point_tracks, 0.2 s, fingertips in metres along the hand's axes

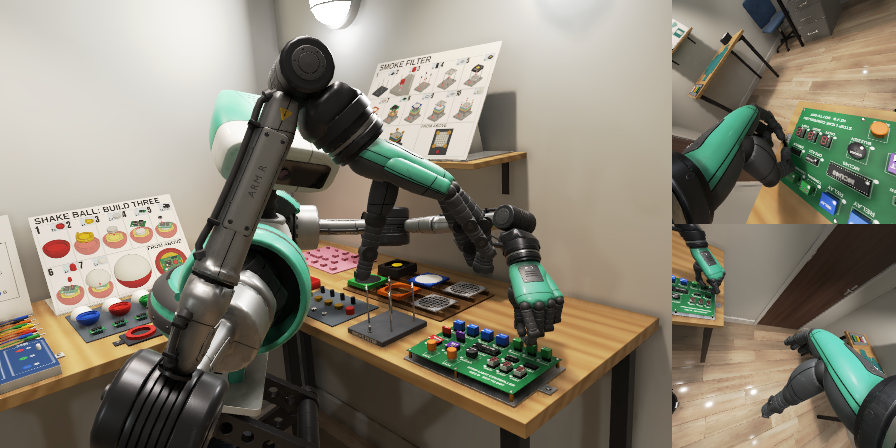R 86 41 522, 9 98 20, 99 -10 5, 96, tips 15 -12 123, 21 106 124, 4 106 125, -13 107 122, -28 104 102. L 331 205 878, 9 98 19, 4 -19 98, 5, tips 18 -32 107, 18 -60 108, 6 -45 64, -10 -42 58, -22 -41 52. Base. Camera 486, -9 -97 -21
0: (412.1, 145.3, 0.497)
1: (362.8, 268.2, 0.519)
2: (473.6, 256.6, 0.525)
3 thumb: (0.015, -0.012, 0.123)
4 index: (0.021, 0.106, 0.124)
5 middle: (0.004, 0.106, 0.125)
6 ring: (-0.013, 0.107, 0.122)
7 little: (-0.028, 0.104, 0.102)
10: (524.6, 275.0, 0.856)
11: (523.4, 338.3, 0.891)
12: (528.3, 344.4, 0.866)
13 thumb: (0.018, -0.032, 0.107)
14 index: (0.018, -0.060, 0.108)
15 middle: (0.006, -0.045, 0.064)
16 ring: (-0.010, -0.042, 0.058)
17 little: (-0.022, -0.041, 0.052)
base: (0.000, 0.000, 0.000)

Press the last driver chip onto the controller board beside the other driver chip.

0: (411.8, 145.2, 0.497)
1: (362.6, 268.0, 0.519)
2: (473.3, 256.4, 0.525)
10: (525.9, 266.7, 0.856)
11: (525.0, 330.9, 0.888)
12: (529.1, 335.5, 0.868)
13 thumb: (0.018, -0.035, 0.105)
14 index: (0.019, -0.055, 0.106)
16 ring: (-0.011, -0.042, 0.058)
17 little: (-0.021, -0.041, 0.052)
